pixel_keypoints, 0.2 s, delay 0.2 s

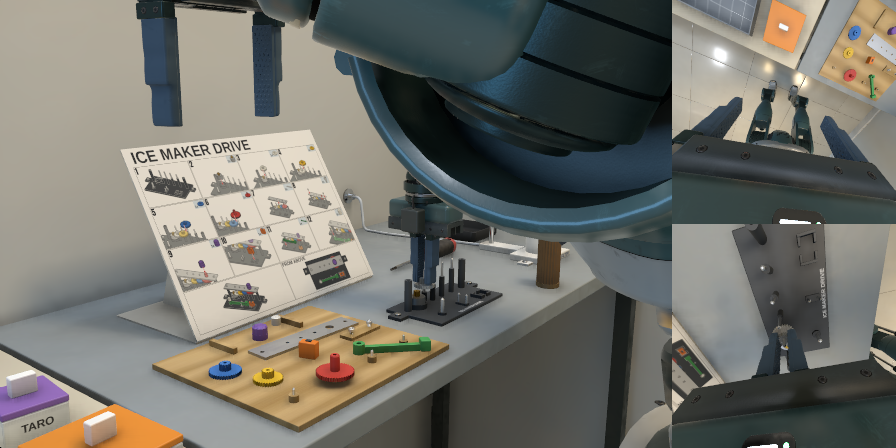R 141 81 1143, 1 98 21, 76 13 -64, 12. L -89 -92 557, 1 98 21, 51 -19 84, 110. Base. Camera 1226, -1 -98 -21

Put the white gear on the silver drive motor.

R588474502582582498592585505 L379109500 B500500500
